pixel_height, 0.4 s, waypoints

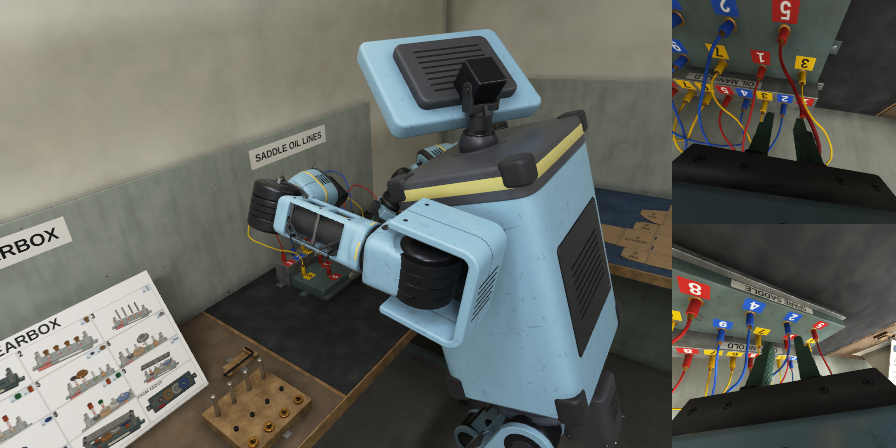R 45 635 1202, -60 80 0, 2 1 -100, 28. L -128 599 1151, -39 82 43, -73 0 -68, 28. Base. Camera 760, -3 44 90, 100 8 0

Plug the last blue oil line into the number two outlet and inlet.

R383216184500509498500 L322244177499520500500 B500500500
